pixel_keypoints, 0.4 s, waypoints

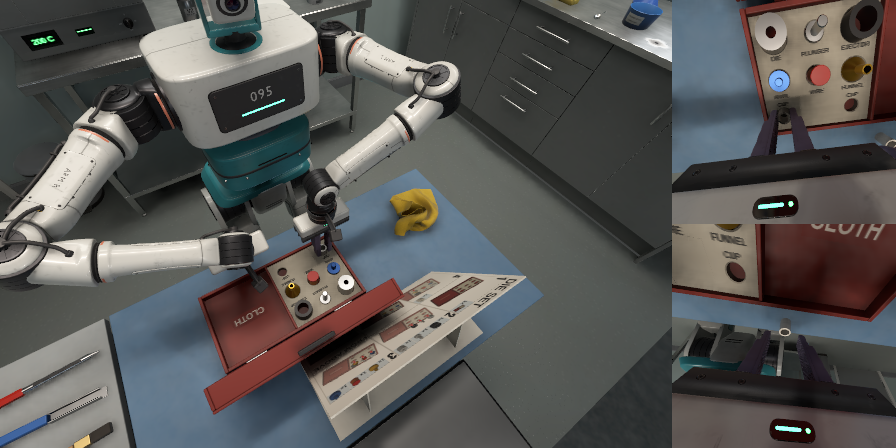R -256 80 814, -27 12 95, -86 42 -30, 49. L -37 68 850, -2 56 83, -86 42 -30, 21. Base. Camera 783, 2 -55 -83

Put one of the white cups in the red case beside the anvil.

R405547528410545516401552531 L486495491478538491494526495 B500500500
